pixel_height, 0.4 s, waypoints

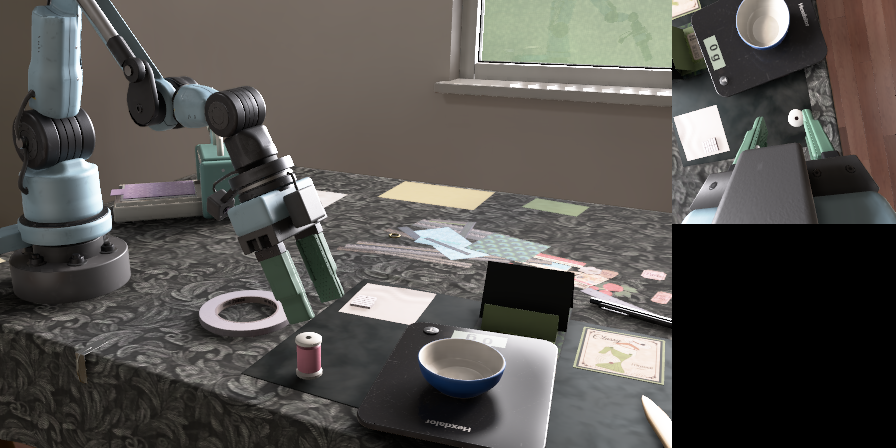R -25 307 680, 37 90 -22, -50 0 -87, 52. Camera 387, 0 31 95, 100 1 0

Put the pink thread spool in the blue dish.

R293306075500515500500
